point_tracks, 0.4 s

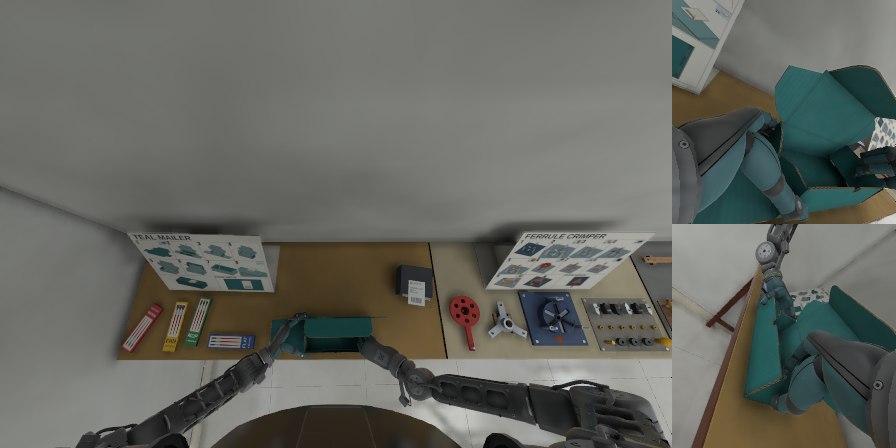R 108 413 797, -12 0 99, -92 -36 -11, 16, tips 14 22 124, 16 61 123, 6 44 70, -10 41 62. L -101 399 805, 93 12 35, 2 93 -36, 96, tips 14 15 120, 22 -113 120, 3 -111 123, -13 -110 120. Base. Head 0 69. Camera 1696, 0 -36 -93
0: (375.5, 359.6, 0.678)
1: (370.0, 340.6, 0.799)
2: (360.9, 337.5, 0.795)
3: (0.014, 0.022, 0.124)
4: (0.016, 0.061, 0.123)
5: (0.006, 0.044, 0.070)
6: (-0.010, 0.041, 0.062)
10: (272.6, 336.0, 0.763)
11: (306.4, 352.4, 0.784)
12: (307.2, 316.5, 0.826)
13: (0.014, 0.015, 0.120)
14: (0.022, -0.113, 0.120)
15: (0.003, -0.111, 0.123)
16: (-0.013, -0.110, 0.120)
base: (0.000, 0.000, 0.000)
head: (-0.001, 1.199)

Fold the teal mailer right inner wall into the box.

0: (375.1, 359.6, 0.678)
1: (367.9, 340.0, 0.798)
2: (362.2, 338.1, 0.795)
3: (0.016, 0.029, 0.123)
4: (0.016, 0.066, 0.125)
5: (0.006, 0.044, 0.065)
6: (-0.010, 0.041, 0.058)
10: (273.1, 336.1, 0.763)
11: (306.9, 352.5, 0.784)
12: (307.7, 316.6, 0.826)
13: (0.014, 0.017, 0.120)
15: (0.003, -0.108, 0.124)
16: (-0.012, -0.108, 0.121)
